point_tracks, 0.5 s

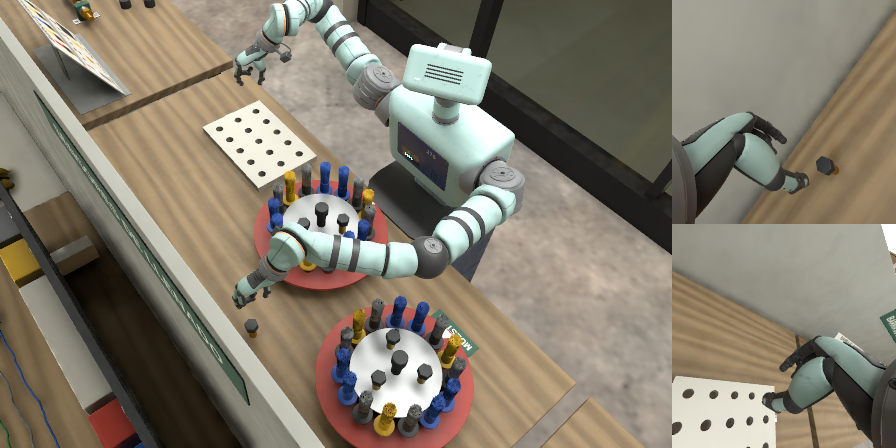R -230 -381 1488, -4 59 80, -99 5 -9, 22, tips 13 15 104, 13 63 105, 5 36 62. L -188 171 1256, -4 59 80, 88 -36 30, 32, tips 13 -9 105, 13 -71 106, 5 -37 62. Base. Camera 1291, 4 -59 -80
0: (245.5, 42.6, 1.392)
1: (257.4, 80.7, 1.490)
2: (241.4, 81.1, 1.486)
3: (0.013, 0.015, 0.104)
4: (0.013, 0.063, 0.105)
5: (0.005, 0.036, 0.062)
10: (247.1, 270.9, 1.160)
11: (262.5, 294.2, 1.264)
12: (241.1, 303.3, 1.248)
13: (0.013, -0.009, 0.105)
14: (0.013, -0.071, 0.106)
15: (0.005, -0.037, 0.062)
base: (0.000, 0.000, 0.000)

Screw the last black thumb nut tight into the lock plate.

0: (245.7, 42.6, 1.391)
1: (257.5, 80.6, 1.490)
2: (241.6, 81.1, 1.486)
3: (0.012, 0.015, 0.104)
10: (245.5, 291.4, 1.225)
11: (258.1, 312.9, 1.327)
12: (241.5, 320.1, 1.314)
13: (0.013, -0.017, 0.104)
14: (0.013, -0.061, 0.105)
15: (0.005, -0.036, 0.063)
